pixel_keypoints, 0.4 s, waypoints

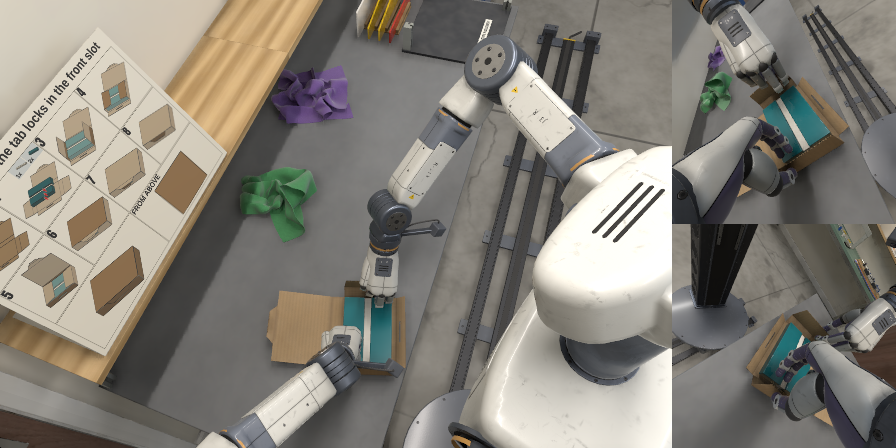R 104 141 1146, -4 33 94, -7 94 -33, 22, tips 15 28 124, 24 65 125, 6 65 125, -10 42 63, -22 40 56. L 33 287 1070, 7 64 77, -8 77 -63, 22, tips 15 -28 124, 24 -65 125, 6 -65 125, -10 -41 64, -22 -40 56. Base. Camera 1132, -9 -50 -86

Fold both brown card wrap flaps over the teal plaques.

R559565498548579497548612488t500496500i500506500m500506500r499500501l501500502 L512670488514715499515681498t500502500i500498500m500498500r500500502l500500502 B500500500
